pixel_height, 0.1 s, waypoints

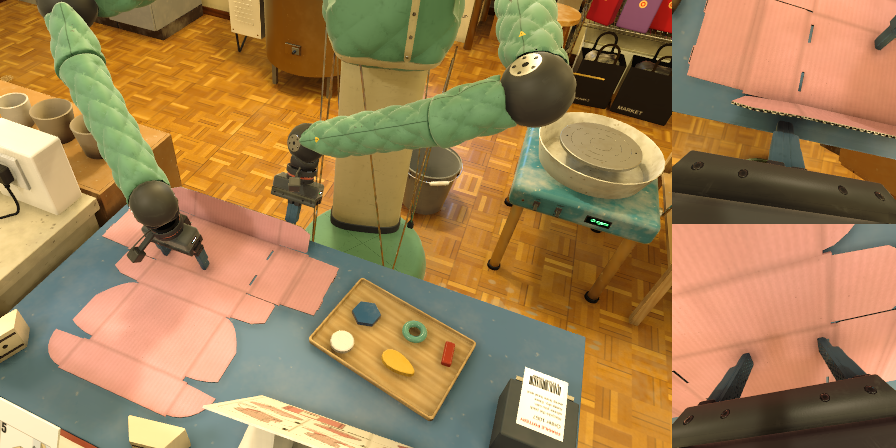R -294 871 749, 9 97 21, -93 0 37, 90. L -64 860 842, -17 90 -40, -93 -1 38, 0. Camera 888, 4 71 71, 100 -5 0

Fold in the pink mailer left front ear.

R188258002502500499500 L297234023501500500500
